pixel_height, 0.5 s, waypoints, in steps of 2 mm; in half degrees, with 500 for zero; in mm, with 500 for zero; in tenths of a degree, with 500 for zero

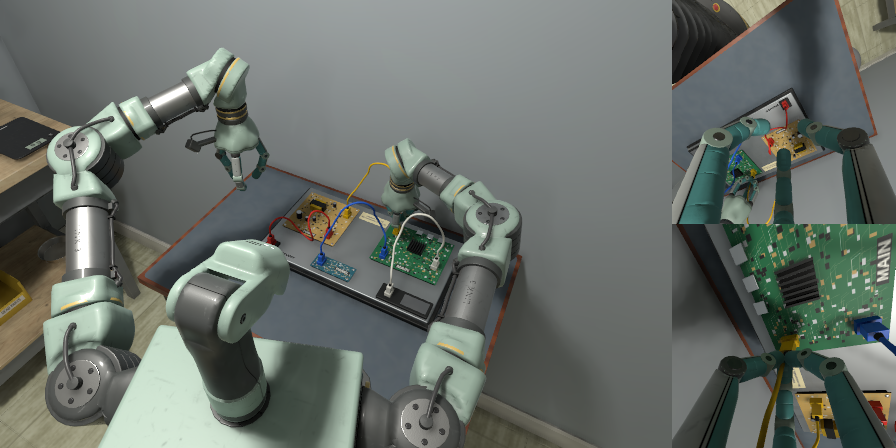R 172 813 838, 7 97 22, -97 12 -22, 0, tips 0 -8 144, 7 5 145, -3 3 143. L -197 616 763, 1 100 0, -88 0 47, 37, tips 0 26 147, 23 -13 146, -22 -13 146. Base. Camera 1744, 1 71 71, 100 -1 0

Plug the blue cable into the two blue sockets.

R396223457499501500500t500505498i492494495m503497497 L244176564500500500501t500500500i500500500m500500500 B500500500
